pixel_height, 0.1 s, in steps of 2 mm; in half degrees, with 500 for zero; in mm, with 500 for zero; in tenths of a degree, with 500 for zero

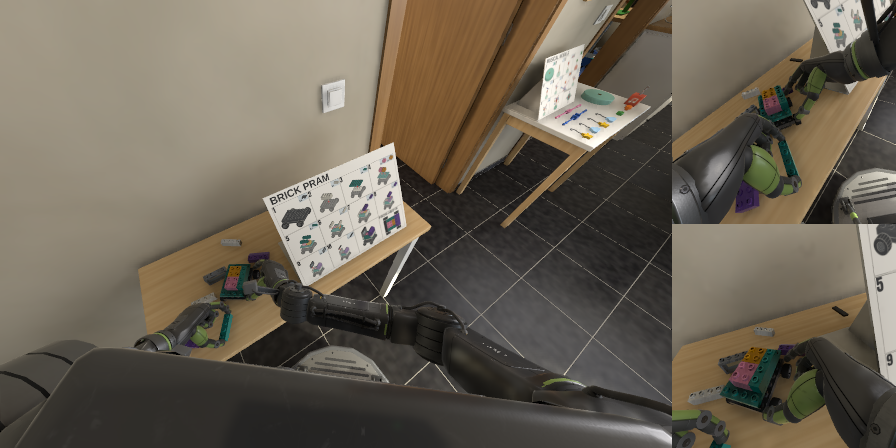R -238 624 252, -72 69 -1, -2 0 100, 54, tips 16 0 124, 16 93 126, 7 45 67, -10 41 60, -22 41 54. L -287 617 130, 34 94 2, 7 0 -100, 39, tips 15 -10 124, 15 -83 125, 6 -45 62, -10 -43 56, -22 -42 51. Base. Camera 1424, 0 80 59, 100 0 0

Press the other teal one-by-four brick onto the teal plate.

R255277413500500500503t500498500i500502500m500499503r500500502l500500501 L214316420500498498485t501482498i502519498m500501501r500501500l500500500
